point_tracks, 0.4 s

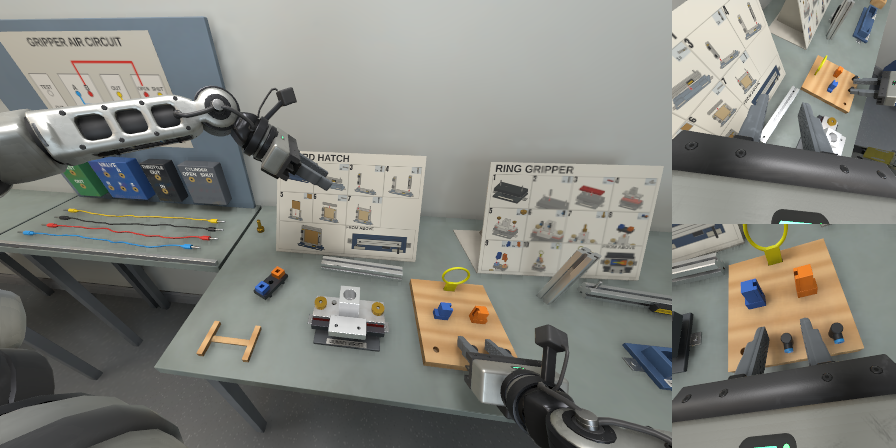R 265 229 422, 9 2 100, 99 8 -9, 39. L -27 -93 458, 77 39 50, 20 60 -77, 38. Base. Head 22 38. Camera 494, 0 -79 -61
0: (523.4, 391.5, 0.302)
1: (459.3, 342.9, 0.424)
2: (492.5, 346.8, 0.419)
10: (267.9, 143.9, 0.398)
11: (324.3, 183.9, 0.436)
12: (319.9, 171.4, 0.480)
base: (0.000, 0.000, 0.000)
head: (0.392, 0.658)

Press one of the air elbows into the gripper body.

0: (518.1, 395.6, 0.312)
1: (456.6, 347.0, 0.434)
2: (488.9, 350.6, 0.429)
